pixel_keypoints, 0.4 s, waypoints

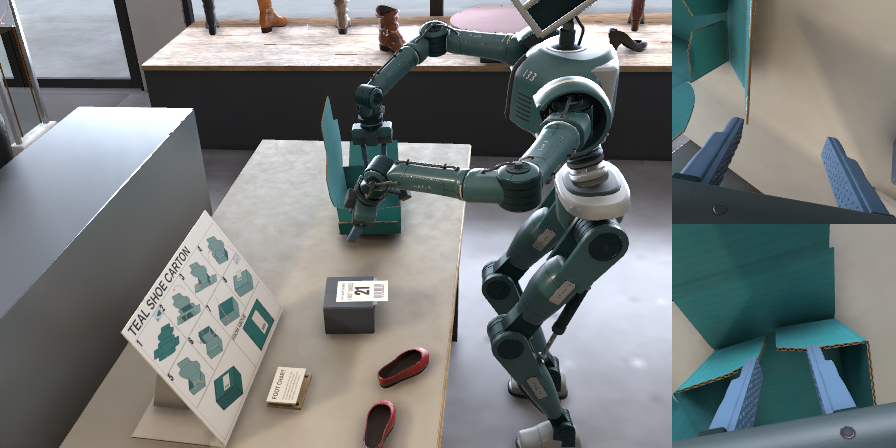R 115 -177 2154, 12 84 52, 99 -4 -15, 41. L 42 0 1763, -26 53 81, -8 82 -56, 70. Base. Camera 1060, -7 -85 -52

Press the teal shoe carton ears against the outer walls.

R534355502527412502551410502 L532470507516534506519487506 B500500500
